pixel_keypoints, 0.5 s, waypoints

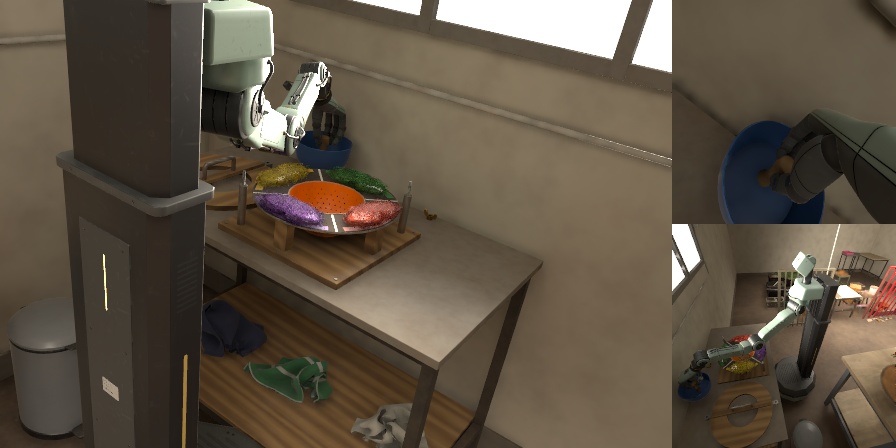R -40 -274 1960, -12 88 45, 55 -32 77, 23, tips 20 33 148, 27 74 150, 5 76 150, -16 70 146. Base. Camera 777, 13 -89 -45

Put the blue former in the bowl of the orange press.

R539290433531349440537347433t502524493i499484495m501490497r500499500 B500500500
